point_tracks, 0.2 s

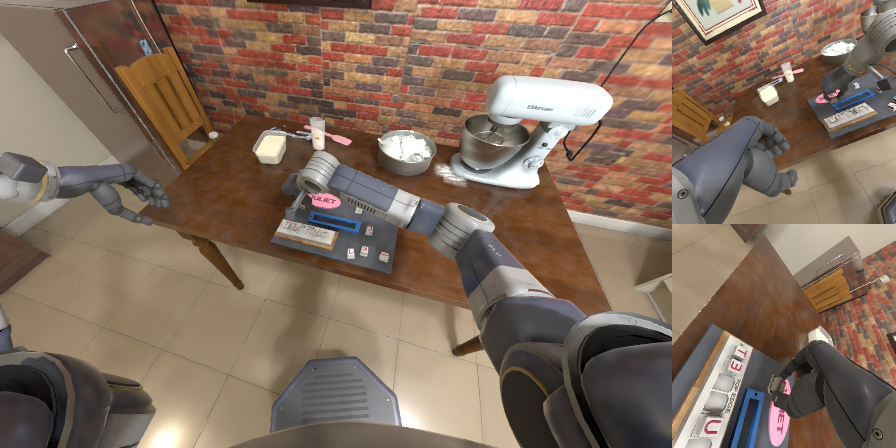R -101 -66 691, 17 37 91, -85 -42 33, 9, tips 15 29 124, 16 60 125, 6 46 63, -10 41 56, -22 41 51. L -367 -27 451, 26 61 75, -20 79 -57, 30, tips 15 -24 124, 21 -69 125, 4 -69 125, -12 -70 122, -28 -72 109. Base. Camera 601, 0 -61 -79
0: (288.3, 180.5, 0.582)
1: (306.0, 203.5, 0.686)
2: (298.6, 199.9, 0.696)
3: (0.015, 0.029, 0.124)
4: (0.016, 0.060, 0.125)
5: (0.006, 0.046, 0.063)
6: (-0.010, 0.041, 0.056)
7: (-0.022, 0.041, 0.051)
10: (87.9, 160.8, 0.360)
11: (144.3, 219.2, 0.436)
12: (160.7, 200.4, 0.465)
13: (0.015, -0.024, 0.124)
14: (0.021, -0.069, 0.125)
15: (0.004, -0.069, 0.125)
16: (-0.012, -0.070, 0.122)
17: (-0.028, -0.072, 0.109)
base: (0.000, 0.000, 0.000)

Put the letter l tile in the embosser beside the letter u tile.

0: (292.4, 184.2, 0.573)
1: (305.9, 205.0, 0.684)
2: (299.7, 203.7, 0.687)
3: (0.016, 0.042, 0.120)
4: (0.018, 0.047, 0.121)
5: (0.006, 0.046, 0.062)
6: (-0.010, 0.043, 0.056)
7: (-0.022, 0.042, 0.051)
10: (88.0, 160.7, 0.360)
11: (144.1, 219.2, 0.436)
12: (160.8, 200.2, 0.465)
14: (0.021, -0.070, 0.125)
16: (-0.012, -0.071, 0.122)
17: (-0.027, -0.072, 0.109)
